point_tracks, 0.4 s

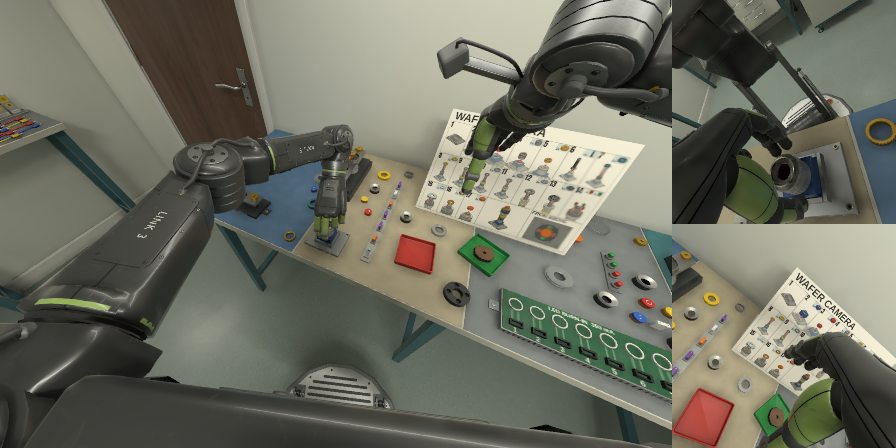R 238 -101 395, 0 64 77, 42 -70 58, 96, tips 15 -12 123, 21 106 124, 4 106 125, -13 107 122, -28 104 102. L -29 3 617, 0 64 77, 14 -76 63, 51, tips 15 -14 124, 24 -80 125, 7 -80 125, -10 -40 66, -22 -39 60. Base. Head 6 50. Camera 547, 0 -63 -77
0: (511.0, 91.8, 0.303)
1: (467.1, 185.6, 0.362)
2: (472.2, 149.2, 0.429)
3: (0.015, -0.012, 0.123)
4: (0.021, 0.106, 0.124)
5: (0.004, 0.106, 0.125)
6: (-0.013, 0.107, 0.122)
7: (-0.028, 0.104, 0.102)
10: (322.8, 191.4, 0.525)
11: (326.6, 214.5, 0.640)
12: (322.1, 234.3, 0.595)
13: (0.015, -0.014, 0.124)
14: (0.024, -0.080, 0.125)
15: (0.007, -0.080, 0.125)
16: (-0.010, -0.040, 0.066)
17: (-0.022, -0.039, 0.060)
base: (0.000, 0.000, 0.000)
head: (0.101, 0.880)

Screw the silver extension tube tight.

0: (510.6, 91.8, 0.303)
1: (466.9, 185.6, 0.362)
2: (472.0, 149.2, 0.429)
10: (322.9, 191.7, 0.526)
11: (326.2, 216.8, 0.636)
12: (322.7, 232.1, 0.601)
13: (0.015, -0.022, 0.124)
14: (0.024, -0.071, 0.125)
15: (0.007, -0.071, 0.125)
17: (-0.021, -0.039, 0.060)
